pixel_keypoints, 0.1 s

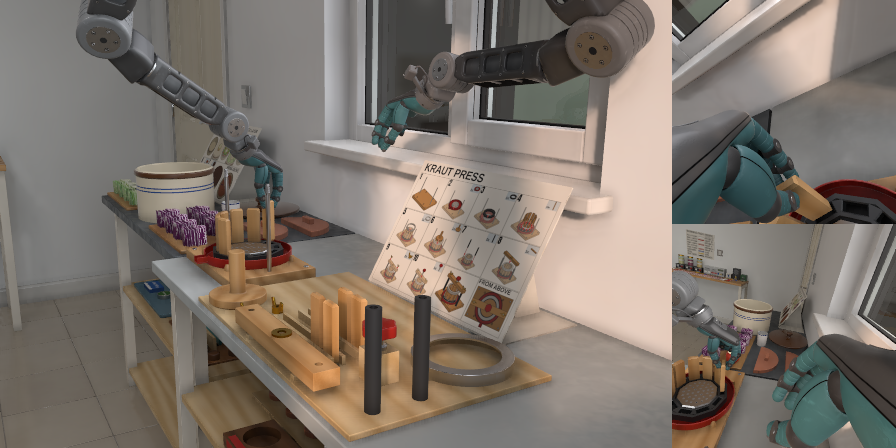R 100 -175 1448, -45 86 25, -28 -40 87, 20, tips 15 29 124, 23 64 125, 6 64 126, -10 40 66. L -165 -53 1639, 0 97 23, -66 17 -73, 7, tips 15 -34 124, 24 -56 126, 6 -57 126, -10 -42 56. Base. Camera 466, 0 -97 -22

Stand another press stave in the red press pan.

R571302500t500500500i500499500m500500500r500500500 L432396501429470502435468499t501484495i498509497m500506497r500501500 B500500500
